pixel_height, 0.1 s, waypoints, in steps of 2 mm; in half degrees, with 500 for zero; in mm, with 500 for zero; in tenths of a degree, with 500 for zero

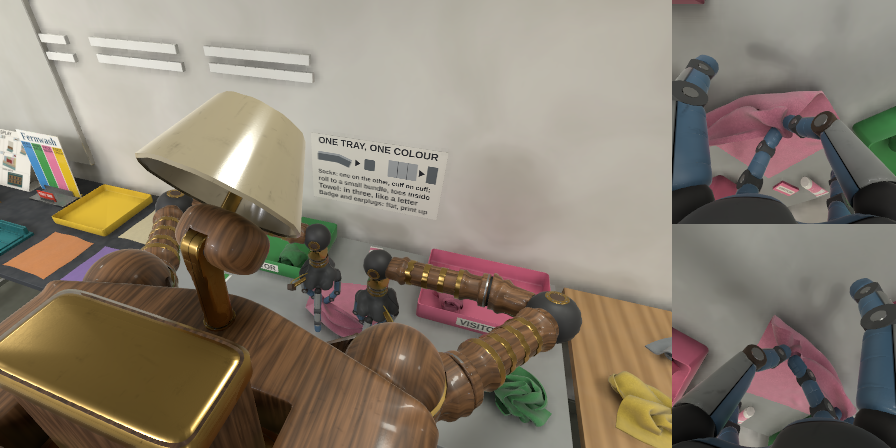R 118 991 794, 3 100 7, -90 -1 44, 2, tips 0 0 176, 115 0 177, -1 22 176, -115 0 177. L -53 996 916, 2 100 7, -100 2 9, 6, tips 0 11 178, 115 0 177, 1 -14 179, -128 0 172. Base. Camera 1908, 0 60 80, 100 1 0

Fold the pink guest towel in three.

R373333451499501501498t500511492i500500500m501484491r500500500 L320303450499502501495t500487492i500500500m498523486r499500500 B500499500
